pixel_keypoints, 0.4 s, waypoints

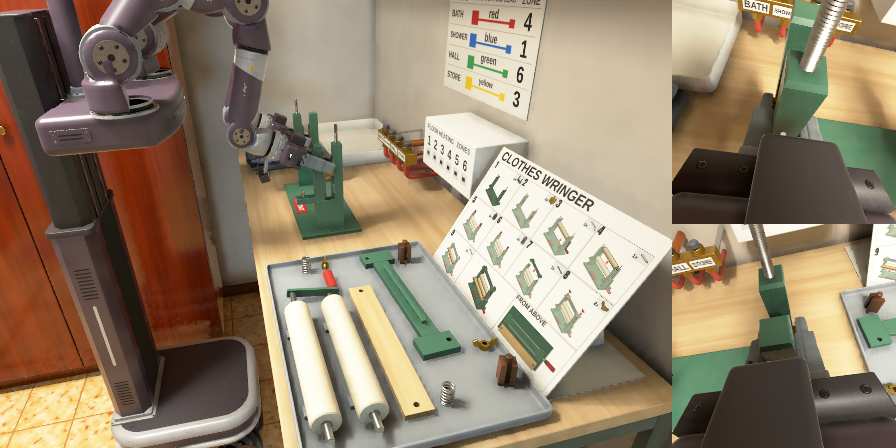R -22 -144 1127, 88 28 38, 23 45 -86, 25. L -94 -256 1397, 89 26 38, 23 45 -86, 25. Base. Camera 592, -3 -88 -47

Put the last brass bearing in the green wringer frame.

R447416523489435518492443525 L433373512470394515468389509 B500500500
